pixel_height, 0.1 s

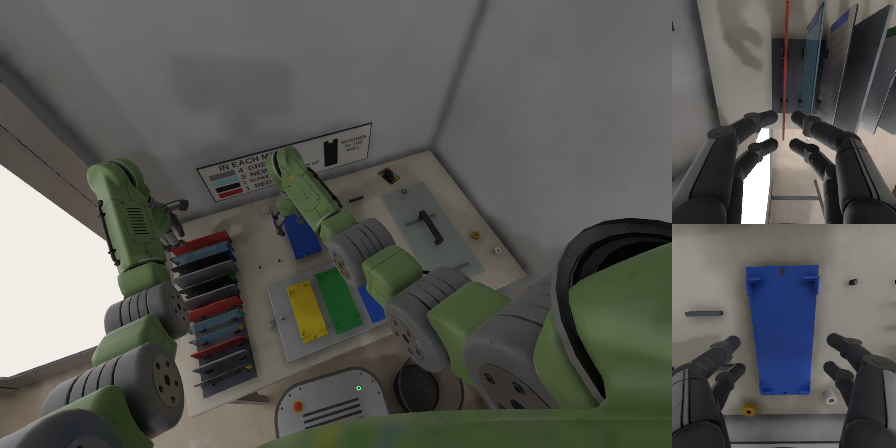R -116 769 485, 1 100 0, -93 1 -37, 96, tips 18 -56 147, 18 56 147, -18 56 147, -18 -56 147. L -445 715 394, 1 100 0, 37 -1 -93, 14, tips 18 15 146, 18 -15 146, -18 -14 146, -18 14 146. Base. Head -15 58. Camera 816, 0 85 53, 100 0 0

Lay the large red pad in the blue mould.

R298223036500500500501t500500500i500500500m500500500r500500500 L174239101500500500501t500500500i500500500m500500500r500500500 B500500500
